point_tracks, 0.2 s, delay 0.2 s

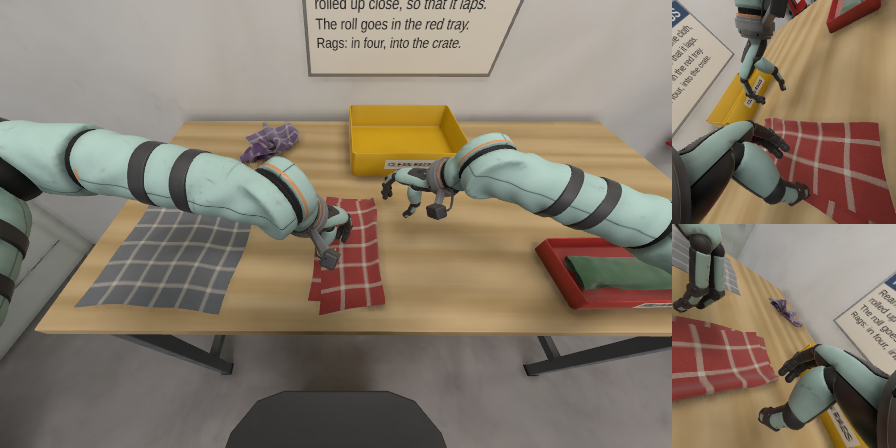R 130 -44 522, -10 56 82, -57 -71 41, 46, tips 13 10 104, 18 68 105, 3 69 105. L -6 42 450, -3 68 73, -58 58 -57, 46, tips 13 -10 105, 18 -69 106, 3 -69 105. Base. Head 0 42. Camera 468, 0 -61 -79
0: (416.8, 159.0, 0.424)
1: (406.4, 213.2, 0.509)
2: (385.4, 192.4, 0.536)
3: (0.013, 0.010, 0.104)
4: (0.018, 0.068, 0.105)
5: (0.003, 0.069, 0.105)
10: (333.9, 195.9, 0.363)
11: (321.0, 257.4, 0.431)
12: (342.0, 234.7, 0.469)
13: (0.013, -0.010, 0.105)
14: (0.018, -0.069, 0.106)
15: (0.003, -0.069, 0.105)
base: (0.000, 0.000, 0.000)
head: (0.001, 0.734)

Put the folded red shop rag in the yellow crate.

0: (419.6, 166.9, 0.410)
1: (405.8, 223.8, 0.489)
2: (389.9, 199.8, 0.524)
4: (0.018, 0.069, 0.105)
10: (306.7, 188.4, 0.375)
11: (307.5, 249.4, 0.446)
12: (322.2, 223.4, 0.485)
